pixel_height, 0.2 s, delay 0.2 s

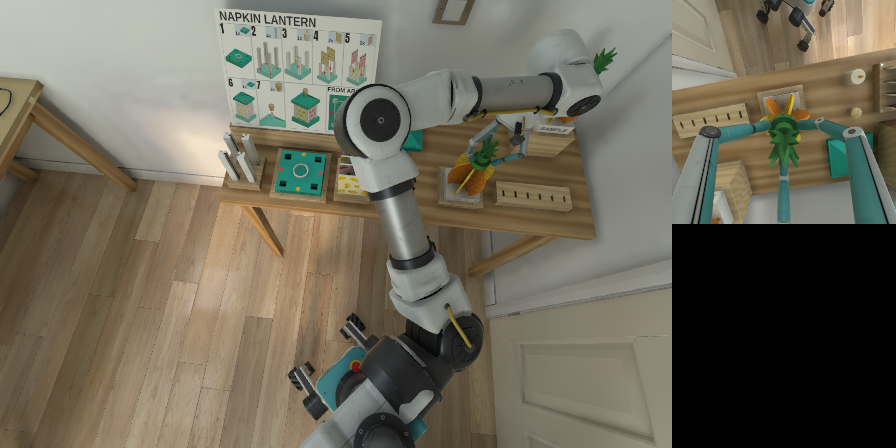R 384 708 462, -1 100 0, -69 0 73, 46, tips 0 -29 200, 26 14 199, -26 15 200. Base. Camera 893, 0 93 36, 100 0 0

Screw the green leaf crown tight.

R484154187501374500499t500500500i499500500m500500500 B500500500
